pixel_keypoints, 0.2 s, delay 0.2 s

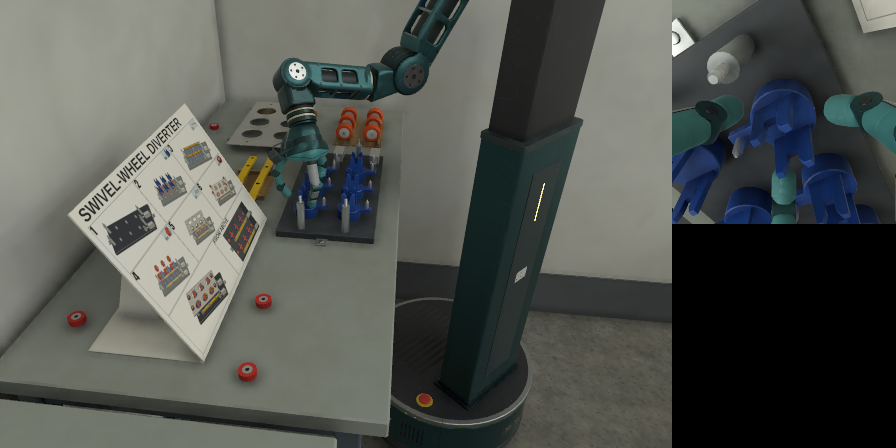R -67 -69 1135, -2 84 55, -39 -51 77, 61, tips 0 -39 152, 34 19 152, -34 20 152. Base. Camera 632, 1 -84 -55

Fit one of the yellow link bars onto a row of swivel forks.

R468365491474454494462430490t500500500i500500500m500500500 B500500500
